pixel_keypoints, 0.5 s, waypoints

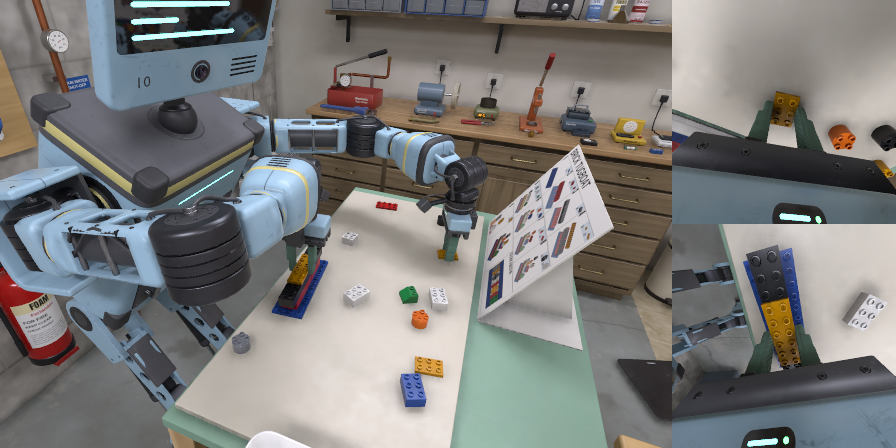R -72 89 821, -2 85 52, 97 15 -21, 31. L 278 68 954, -3 85 52, 12 -51 85, 31. Base. Camera 571, 3 -85 -52

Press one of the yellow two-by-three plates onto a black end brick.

R465489501451558502480565499 L620476501610536487611543514 B500500500
